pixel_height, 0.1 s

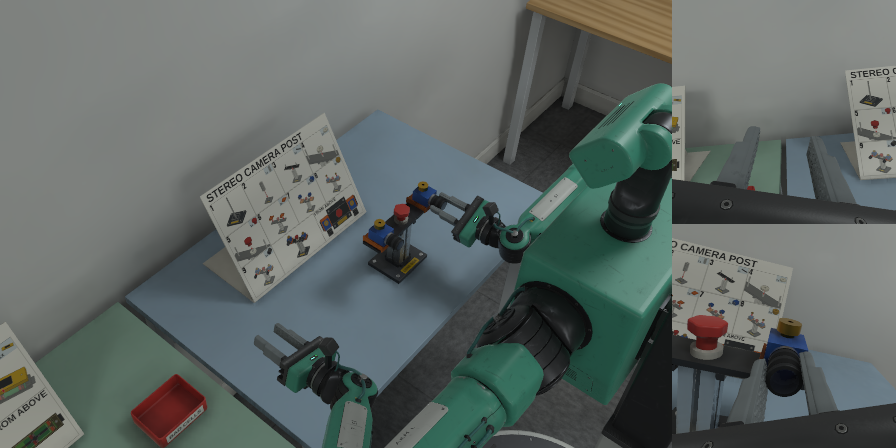R 248 1268 1311, -76 0 65, 59 -39 70, 29. L -129 1174 850, -76 0 65, 63 28 73, 44. Base. Camera 1444, 0 71 70, 100 0 0

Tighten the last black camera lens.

R438203174458500535488 L269336269500500500500 B500500500
